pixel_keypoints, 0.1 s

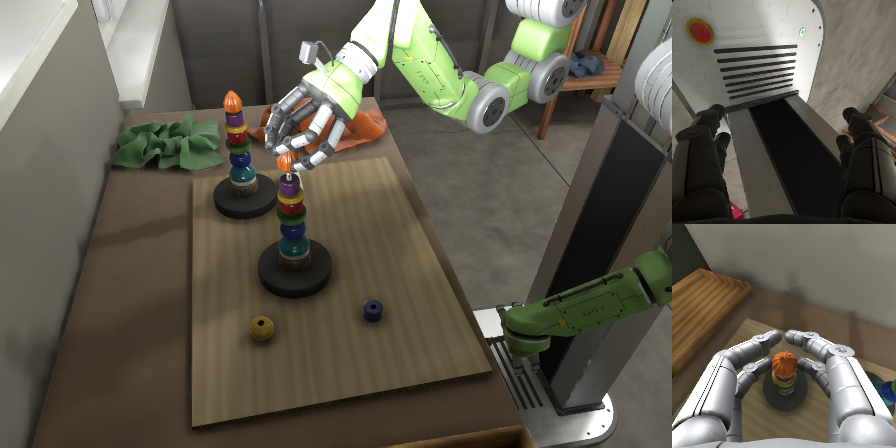R -77 -108 751, -65 76 4, -59 -54 60, 3, tips 18 -10 146, 18 9 145, -18 22 146, -18 -21 147. L 419 265 1185, 24 28 93, -18 -93 33, 126, tips 18 74 147, 18 -74 147, -18 -74 147, -18 74 147. Base. Camera 1489, 0 -75 -66

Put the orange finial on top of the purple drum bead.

R499299502450397504444388500t500505497i500492496m500486495r500514495 L683662500 B500500500
